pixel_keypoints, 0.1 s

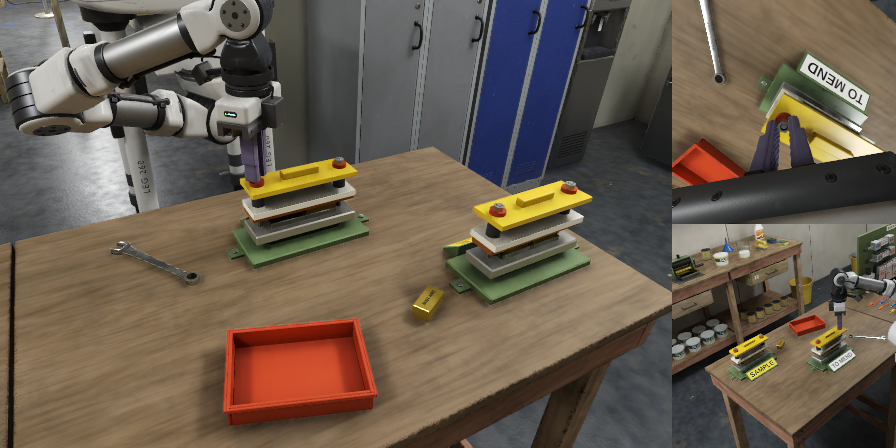R -120 -80 748, -1 84 54, 31 -51 80, 13. Base. Camera 1343, 1 -84 -55

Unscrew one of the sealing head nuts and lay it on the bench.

R413301500412429492426409508 B500500500
